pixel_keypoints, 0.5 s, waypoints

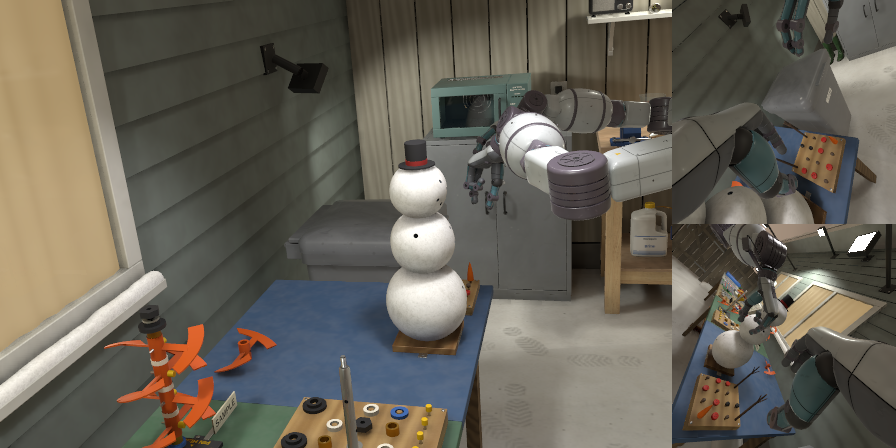R 480 -197 2194, -44 89 12, -60 -20 -77, 78, tips 21 9 153, 30 107 154, 6 107 154. L 406 -69 1961, -8 97 24, 52 25 -82, 25, tips 21 -24 154, 23 -84 155, 8 -54 93. Base. Camera 914, -10 -94 -32

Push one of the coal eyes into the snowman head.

R669353500657411498645400502t500500500m500499500 L635447549629509550624503546t500490500i500502500m500500500 B500500500
